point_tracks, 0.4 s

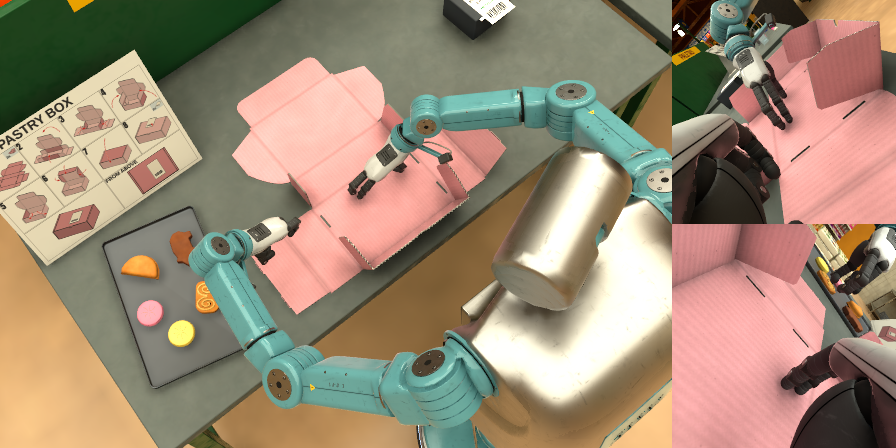R 96 -95 1692, -4 30 95, -84 50 -19, 96, tips 16 -12 121, 21 99 126, 4 107 125. L -114 44 1601, 19 26 95, -69 72 -6, 27, tips 16 -18 107, 16 -76 107, 6 -44 74. Base. Camera 1527, -6 -40 -91
0: (383.0, 160.3, 1.578)
1: (399.0, 168.2, 1.704)
2: (356.0, 193.4, 1.681)
3: (0.016, -0.012, 0.121)
4: (0.021, 0.099, 0.126)
5: (0.004, 0.107, 0.125)
10: (265.7, 229.5, 1.487)
11: (273.5, 251.4, 1.599)
12: (288.8, 235.6, 1.602)
13: (0.016, -0.018, 0.107)
14: (0.016, -0.076, 0.107)
15: (0.006, -0.044, 0.074)
base: (0.000, 0.000, 0.000)

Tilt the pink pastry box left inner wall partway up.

0: (383.9, 163.8, 1.592)
1: (398.8, 172.3, 1.715)
2: (360.0, 195.4, 1.697)
3: (0.020, -0.008, 0.122)
4: (0.022, 0.090, 0.128)
10: (259.3, 259.9, 1.520)
11: (267.2, 280.6, 1.632)
12: (282.8, 265.6, 1.635)
13: (0.017, -0.018, 0.107)
15: (0.006, -0.043, 0.075)
